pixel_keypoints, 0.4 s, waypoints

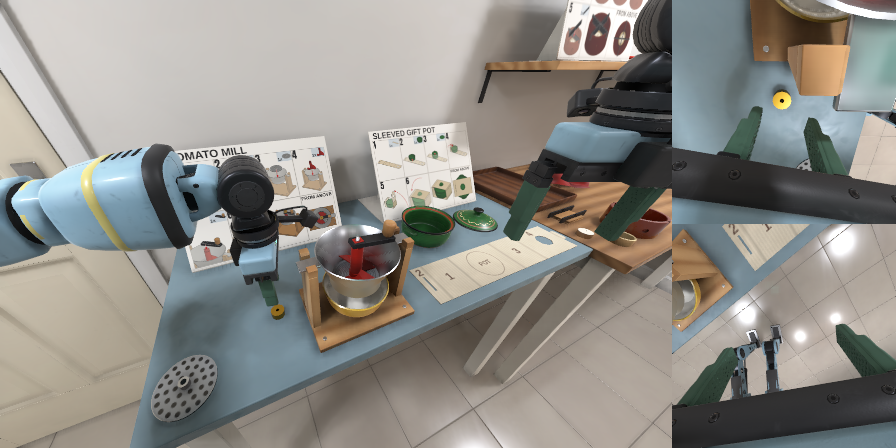R 285 6 287, 0 83 56, 100 0 0, 110. L -121 119 432, 2 82 57, 18 55 -81, 48. Head 0 34. Camera 429, 0 -83 -56

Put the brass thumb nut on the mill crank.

R793356501 L431565611439650594442605593 E500500
